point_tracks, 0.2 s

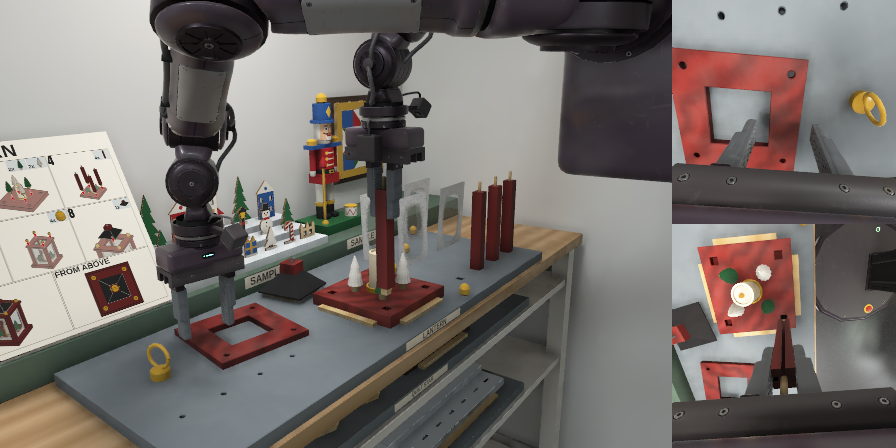R 73 -22 829, 3 97 25, 76 14 -64, 19. L -185 141 796, 3 97 26, -76 19 -62, 58. Base. Camera 391, -3 -97 -26
0: (382.7, 126.8, 0.799)
1: (373.1, 206.5, 0.842)
2: (394.7, 209.7, 0.817)
10: (198.2, 241.1, 0.766)
11: (180.6, 329.6, 0.772)
12: (229.6, 313.5, 0.821)
base: (0.000, 0.000, 0.000)

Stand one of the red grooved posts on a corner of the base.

0: (383.1, 134.2, 0.803)
1: (378.7, 214.1, 0.839)
2: (389.6, 215.8, 0.827)
10: (198.3, 241.1, 0.766)
11: (180.7, 329.6, 0.772)
12: (229.6, 313.5, 0.821)
